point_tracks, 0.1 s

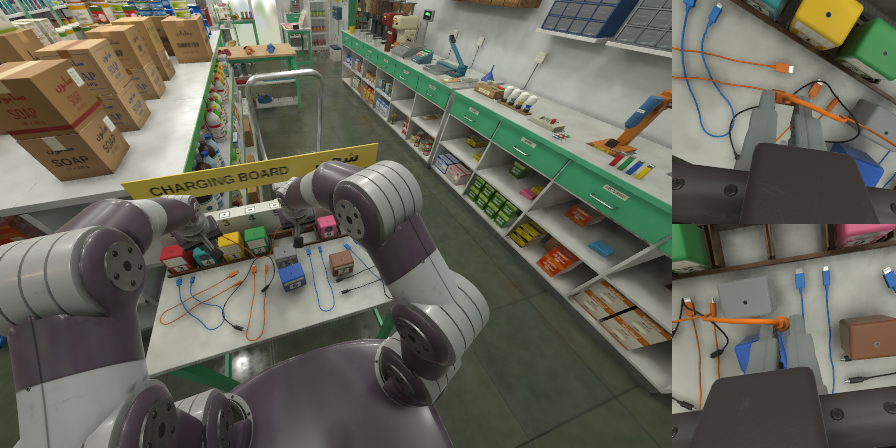R -121 12 719, -12 35 93, 95 -24 21, 11. L -375 64 667, -21 41 89, 80 -45 40, 16. Base. Camera 769, 0 -67 -74
0: (295.5, 211.8, 0.608)
1: (292.6, 227.8, 0.716)
2: (301.9, 225.4, 0.722)
10: (195.1, 228.8, 0.561)
11: (215.1, 241.5, 0.674)
12: (202.7, 247.3, 0.660)
base: (0.000, 0.000, 0.000)

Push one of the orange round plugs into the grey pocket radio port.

0: (283.6, 217.8, 0.602)
1: (282.6, 232.7, 0.710)
2: (288.9, 230.7, 0.716)
10: (182.4, 234.4, 0.557)
11: (200.4, 248.1, 0.666)
12: (193.4, 251.8, 0.657)
